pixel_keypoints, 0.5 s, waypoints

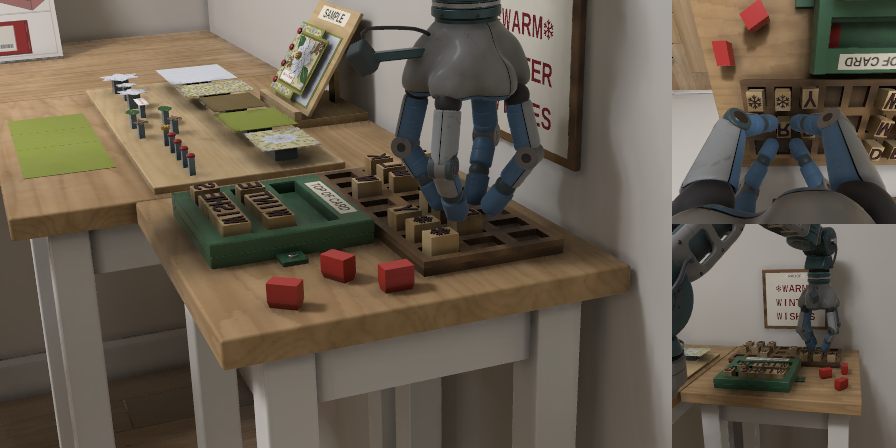R 118 -27 947, 4 94 33, 44 -31 84, 28, tips 0 -24 157, 24 0 157, 0 24 157, -24 0 157. Base. Camera 337, -4 -94 -33

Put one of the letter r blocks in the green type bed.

R627281504618488502636462506t500500500i500500500m500500500r500500500 B500500500
